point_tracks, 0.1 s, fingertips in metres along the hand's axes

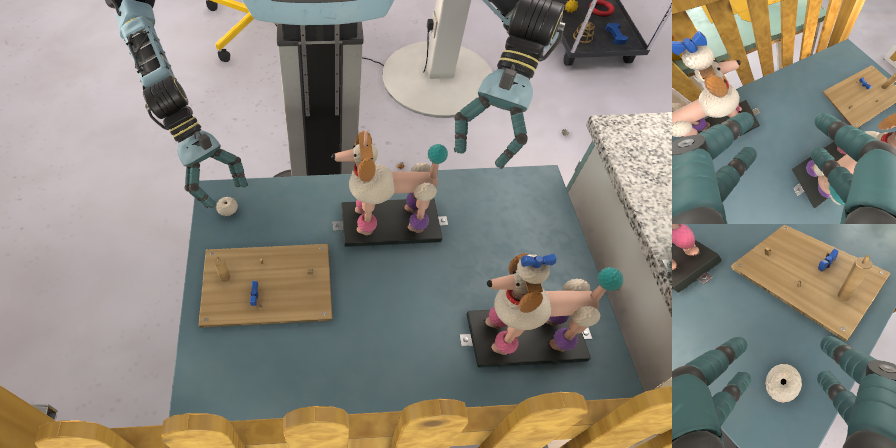R -238 -69 1148, 47 84 29, -75 55 -38, 65, tips 19 -40 131, 19 40 131, -19 41 131, -19 -41 131. L 242 -119 899, -33 92 20, -89 -38 27, 54, tips 19 35 131, 19 -35 131, -19 -35 131, -19 35 131. Base. Camera 981, 0 -57 -82
0: (192.1, 140.7, 1.113)
1: (238.9, 180.2, 1.164)
2: (206.1, 201.1, 1.132)
3 thumb: (0.019, -0.040, 0.131)
4 index: (0.019, 0.040, 0.131)
5 middle: (-0.019, 0.041, 0.131)
6 ring: (-0.019, -0.041, 0.131)
10: (509.2, 81.3, 0.875)
11: (459.5, 144.0, 0.909)
12: (501.9, 159.2, 0.889)
13 thumb: (0.019, 0.035, 0.131)
14 index: (0.019, -0.035, 0.131)
15 middle: (-0.019, -0.035, 0.131)
16 ring: (-0.019, 0.035, 0.131)
base: (0.000, 0.000, 0.000)

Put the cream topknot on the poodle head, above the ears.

0: (194.1, 145.2, 1.124)
1: (240.5, 184.0, 1.175)
2: (207.9, 204.9, 1.143)
3 thumb: (0.019, -0.041, 0.131)
4 index: (0.019, 0.041, 0.131)
10: (509.2, 81.3, 0.875)
11: (459.4, 143.9, 0.909)
12: (502.1, 159.2, 0.889)
15 middle: (-0.019, -0.035, 0.132)
16 ring: (-0.019, 0.035, 0.132)
